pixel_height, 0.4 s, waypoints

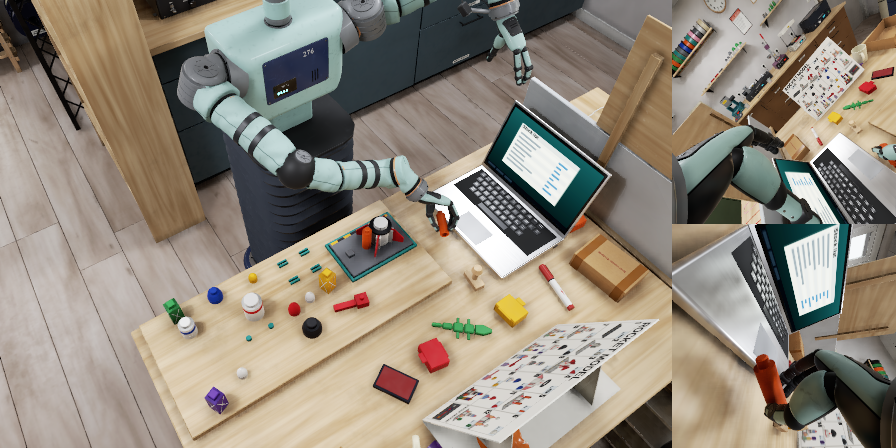R 262 1202 891, 20 83 -52, 98 -19 6, 18, tips 13 23 104, 18 54 106, 3 53 105. L 367 814 1045, 0 100 0, -56 0 83, 81, tips 13 10 103, 18 -89 104, 3 -90 105. Base. Camera 1254, -2 80 60, 100 2 0

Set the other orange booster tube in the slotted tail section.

R441224071508506501486t501513497i499490497m500497499 L504068440500500500500 B500500500
